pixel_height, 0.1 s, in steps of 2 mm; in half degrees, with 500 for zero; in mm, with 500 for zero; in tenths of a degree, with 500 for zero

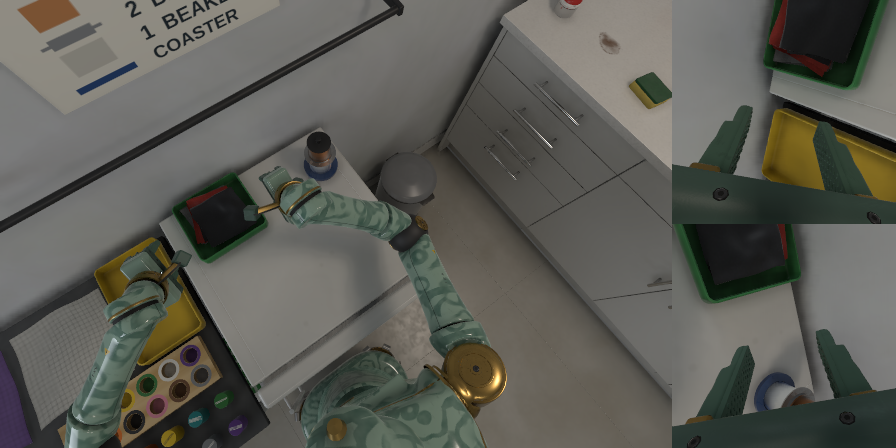R -143 747 322, -45 77 46, -44 -64 63, 55. L -365 746 163, -23 76 60, 44 63 -64, 54. Base. Camera 1795, 0 95 31, 100 0 0

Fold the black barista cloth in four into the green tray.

R280191528499499500500 L160266528499499500503 B500500500
